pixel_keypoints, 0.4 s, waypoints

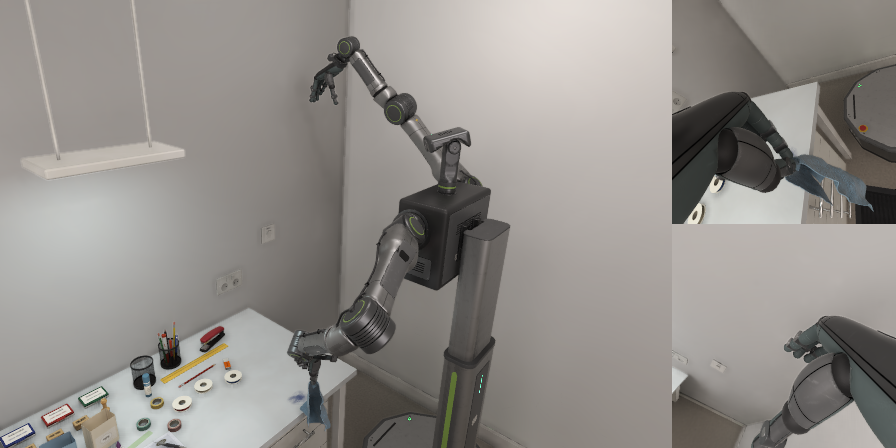R -53 -539 1907, -3 93 36, -76 -26 60, 114, tips 18 -13 147, 25 124 148, 5 125 149, -15 125 145, -33 123 122. L -75 526 1488, -3 93 36, -13 36 -92, 0, tips 18 -49 147, 20 -64 148, 8 -53 75, -12 -51 67, -26 -50 61. Camera 1950, 3 -93 -36

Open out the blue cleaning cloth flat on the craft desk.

R487271500 L477721526477767522476757528t505461479i508538477m500500500r501500500l500500500
